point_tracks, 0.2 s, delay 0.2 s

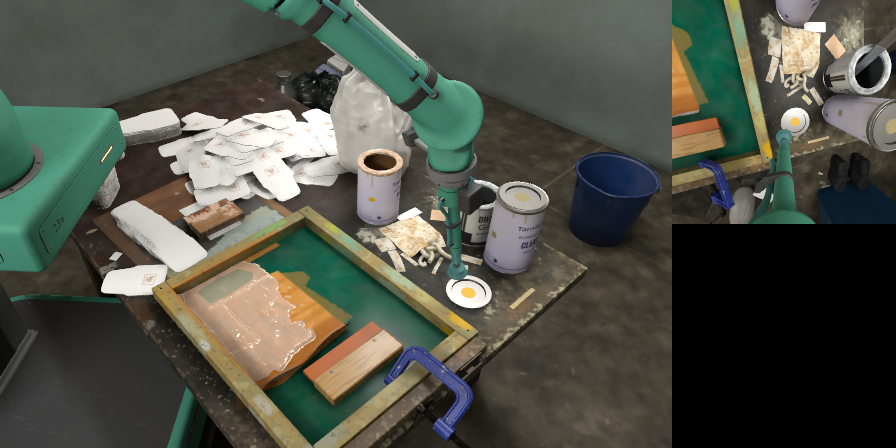R 202 81 937, 18 73 66, 74 -54 39, 40. Camera 742, -1 -77 -64
0: (453.4, 218.8, 0.858)
1: (444.2, 282.1, 0.926)
2: (468.0, 261.3, 0.949)

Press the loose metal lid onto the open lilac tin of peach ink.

0: (472.2, 223.2, 0.893)
1: (455.2, 284.6, 0.958)
2: (477.9, 266.7, 0.985)
